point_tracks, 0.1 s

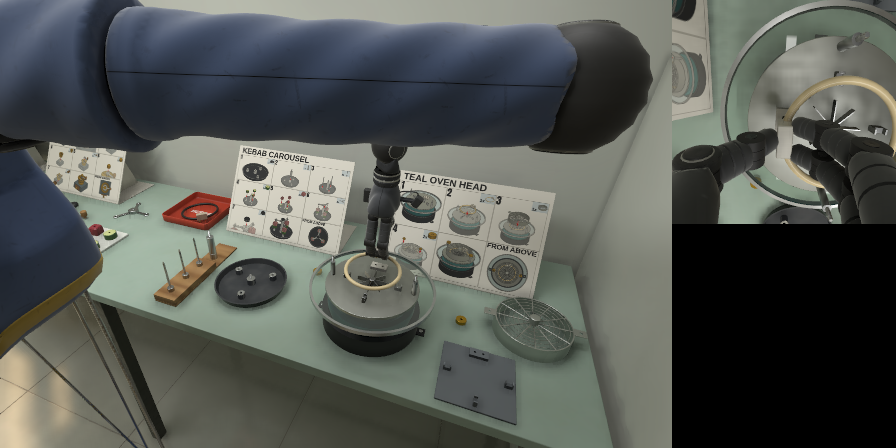R 111 58 938, -1 86 52, -35 48 -80, 10, tips 0 -16 176, 15 16 178, -15 16 178. Base. Camera 725, 0 -85 -53
0: (383.4, 203.8, 0.876)
1: (381.3, 243.4, 0.950)
2: (378.2, 249.8, 0.926)
3: (0.000, -0.016, 0.176)
4: (0.015, 0.016, 0.178)
5: (-0.015, 0.016, 0.178)
base: (0.000, 0.000, 0.000)

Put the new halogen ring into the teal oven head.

0: (383.2, 207.2, 0.879)
1: (380.6, 247.4, 0.949)
2: (378.5, 251.7, 0.933)
3: (0.000, 0.003, 0.167)
4: (0.015, -0.001, 0.171)
5: (-0.015, 0.000, 0.171)
